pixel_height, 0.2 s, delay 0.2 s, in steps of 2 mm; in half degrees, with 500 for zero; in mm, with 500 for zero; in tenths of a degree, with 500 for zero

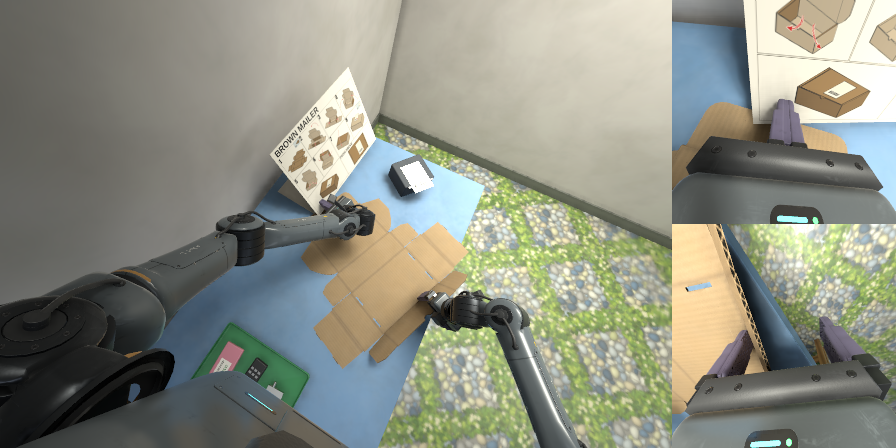R 312 862 42, -5 100 7, 63 8 -77, 94. L -43 835 405, -60 57 57, 68 -1 73, 0. Base. Camera 1673, 0 93 36, 100 0 0

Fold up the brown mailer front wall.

R436316399491501493500 L317202415500498501501
